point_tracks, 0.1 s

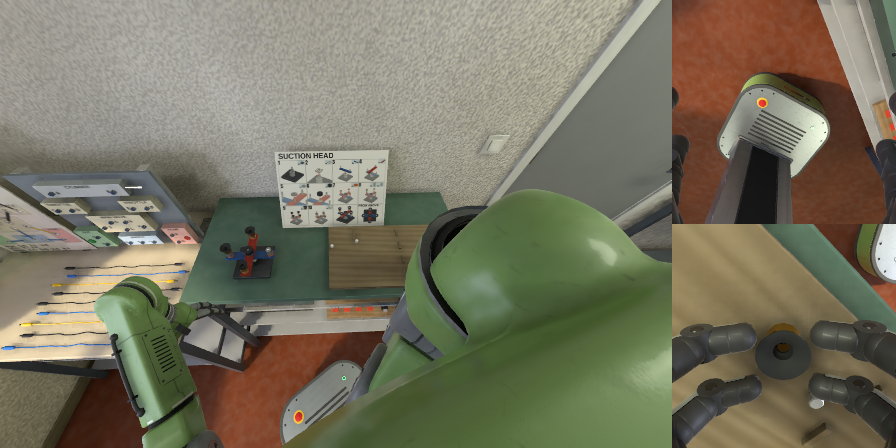R 335 159 775, 0 62 79, -70 55 -44, 29, tips 18 -22 130, 18 22 130, -18 23 131, -18 -22 130. L -388 303 620, 0 62 78, 44 -70 56, 126, tips 18 74 147, 18 -74 147, -18 -74 147, -18 74 147. Base. Head -35 52. Camera 745, 0 -62 -78
0: (445.5, 250.8, 0.681)
1: (435.4, 264.4, 0.786)
2: (428.2, 273.6, 0.764)
3: (0.018, -0.022, 0.130)
4: (0.018, 0.022, 0.130)
5: (-0.018, 0.023, 0.131)
6: (-0.018, -0.022, 0.130)
10: (169.9, 320.5, 0.526)
11: (214.6, 308.5, 0.661)
12: (172.6, 360.1, 0.579)
13: (0.018, 0.074, 0.147)
14: (0.018, -0.074, 0.147)
15: (-0.018, -0.074, 0.147)
16: (-0.018, 0.074, 0.147)
base: (0.000, 0.000, 0.000)
head: (-0.610, 0.901)

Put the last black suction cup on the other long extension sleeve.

0: (444.7, 251.9, 0.685)
1: (434.9, 265.2, 0.791)
2: (427.6, 274.2, 0.769)
6: (-0.018, -0.022, 0.131)
10: (169.8, 320.6, 0.526)
11: (214.5, 308.5, 0.661)
12: (172.6, 360.2, 0.579)
